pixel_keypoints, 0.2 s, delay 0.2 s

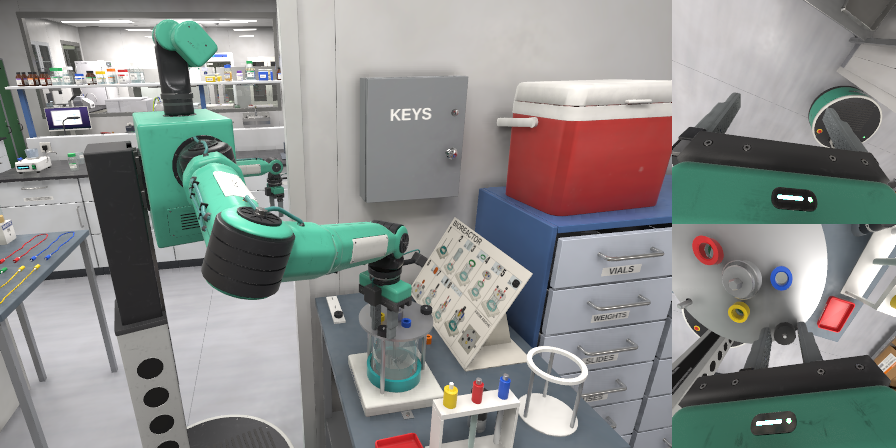R 103 226 910, 2 94 34, 63 25 -73, 35. L -272 -62 1925, 2 94 35, 44 30 -84, 110. Base. Camera 736, -2 -94 -35

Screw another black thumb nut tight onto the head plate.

R547580500534654478558653523 L438441500445485500436473500 B500500500
